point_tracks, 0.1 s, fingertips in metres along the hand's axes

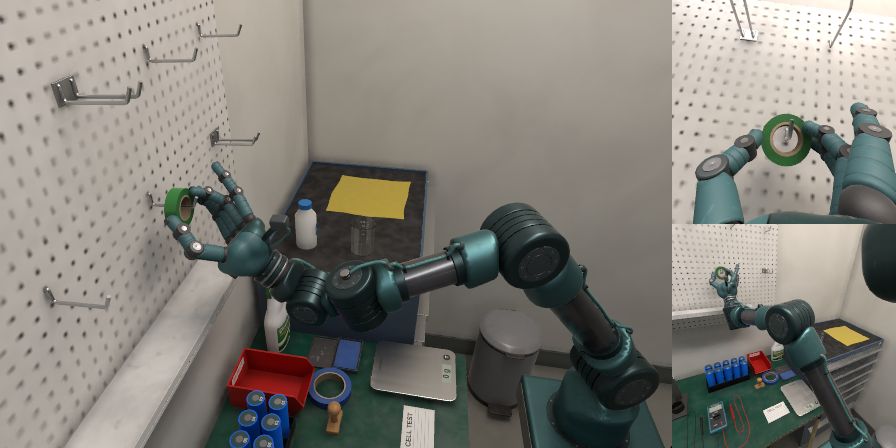R -231 -21 728, -77 -58 -24, 24 -63 74, 50, tips 0 -34 144, 35 82 144, 12 30 146, -12 37 147, -35 79 144. Camera 1779, 0 -84 -55
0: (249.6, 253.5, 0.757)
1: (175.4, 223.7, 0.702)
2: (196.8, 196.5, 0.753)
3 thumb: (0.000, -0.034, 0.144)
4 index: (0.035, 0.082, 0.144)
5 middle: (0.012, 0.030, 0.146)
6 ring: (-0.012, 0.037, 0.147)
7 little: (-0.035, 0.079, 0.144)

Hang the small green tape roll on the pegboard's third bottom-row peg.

0: (247.1, 256.6, 0.761)
1: (175.6, 224.1, 0.712)
2: (192.4, 202.7, 0.753)
3 thumb: (0.000, -0.012, 0.138)
4 index: (0.035, 0.081, 0.144)
5 middle: (0.012, 0.014, 0.142)
6 ring: (-0.012, 0.013, 0.141)
7 little: (-0.035, 0.079, 0.145)
